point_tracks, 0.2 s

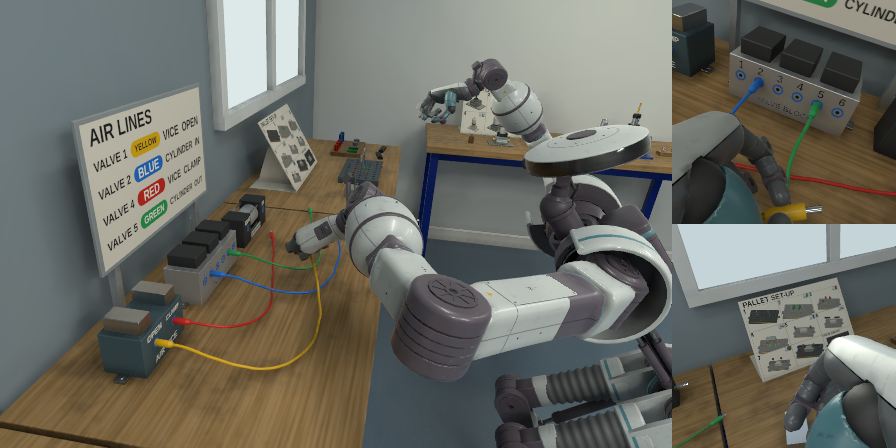R 311 -344 1573, -49 87 -5, -67 -34 65, 8, tips 24 38 133, 26 78 135, 9 55 93. L -67 70 1223, -14 42 90, 90 -33 29, 0, tips 24 -48 133, 31 -75 136, 9 -56 78. Base. Camera 657, 5 -91 -41
0: (444.4, 90.6, 1.580)
1: (430.6, 121.8, 1.564)
2: (423.9, 120.2, 1.583)
3: (0.024, 0.038, 0.133)
4: (0.026, 0.078, 0.135)
5: (0.009, 0.055, 0.093)
10: (313.9, 231.5, 1.115)
11: (312.9, 248.5, 1.226)
12: (305.9, 251.1, 1.220)
13: (0.024, -0.048, 0.133)
14: (0.031, -0.075, 0.136)
15: (0.009, -0.056, 0.078)
base: (0.000, 0.000, 0.000)

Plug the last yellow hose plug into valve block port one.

0: (444.3, 90.7, 1.580)
1: (430.6, 121.9, 1.564)
2: (423.9, 120.2, 1.583)
5: (0.008, 0.055, 0.093)
10: (305.2, 234.3, 1.097)
11: (301.8, 251.6, 1.207)
12: (295.2, 255.1, 1.199)
13: (0.027, -0.067, 0.122)
14: (0.030, -0.055, 0.124)
